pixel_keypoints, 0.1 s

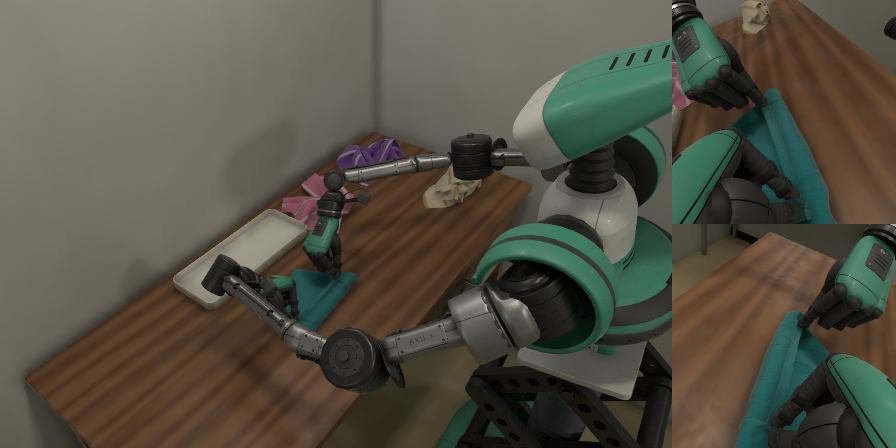R -2 119 1266, 30 84 46, -62 53 -57, 0, tips 13 39 125, 17 52 126, 6 45 63, -10 43 56, -22 41 51. L -98 207 1161, 28 84 46, -53 54 -65, 0, tips 14 -40 125, 19 -53 126, 6 -45 63, -10 -43 56, -22 -42 51. Base. Camera 1708, -4 -78 -62

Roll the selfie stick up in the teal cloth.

R483510501502567502495577499t503513496i502488496m500500500r500500499l501500501 L437575501451645499459633503t503486496i500515495m500501500r500500500l501500501 B500500500
